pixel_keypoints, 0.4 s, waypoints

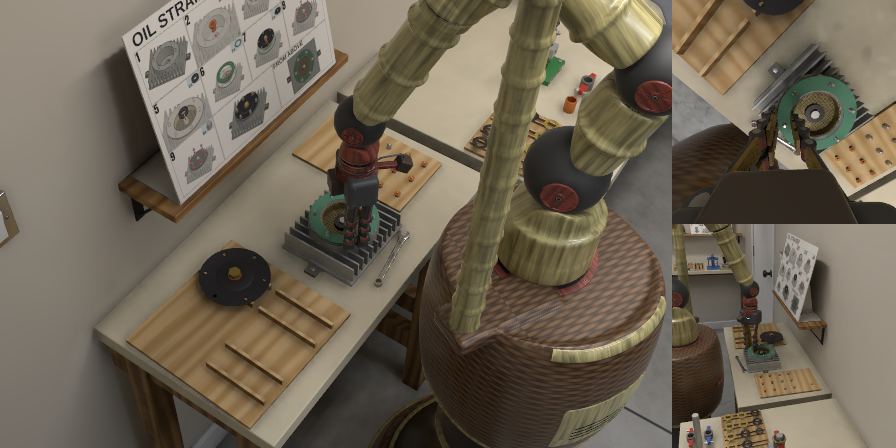R 31 16 1622, -2 63 77, -26 -75 61, 20. Camera 1329, 3 -64 -77

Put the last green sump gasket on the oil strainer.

R519442498520526495512492500
